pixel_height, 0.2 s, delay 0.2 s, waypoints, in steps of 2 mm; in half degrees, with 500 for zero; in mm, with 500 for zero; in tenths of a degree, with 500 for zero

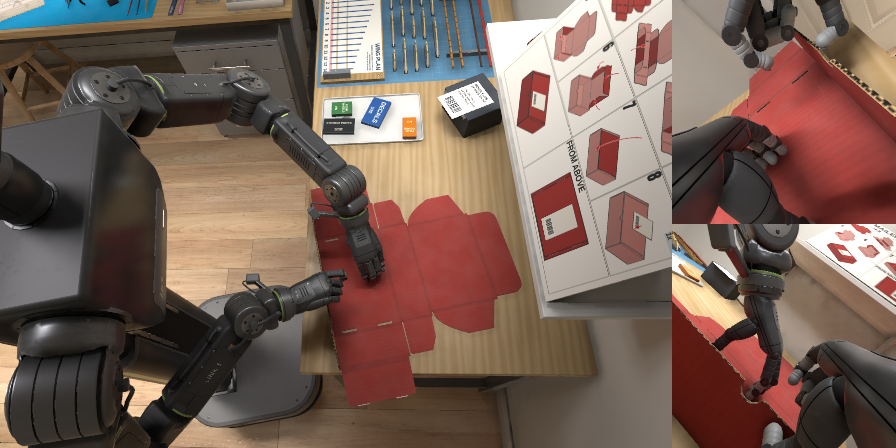R -92 856 262, 43 88 20, 80 -47 36, 27, tips 14 13 90, 13 67 92, 6 37 62, -8 34 56, -18 33 51. L -35 909 338, 1 100 0, -34 1 94, 65, tips 12 0 104, 18 -78 105, 3 -78 104, -10 -79 102, -24 -80 90. Base. Camera 1723, -9 90 43, 99 10 0

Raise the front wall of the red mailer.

R354287425500500500501t497499500i500500500m500500501r501500500l500500500 L359261402501500502499t500498500i500500500m501500501r500499500l500500500 B500500500
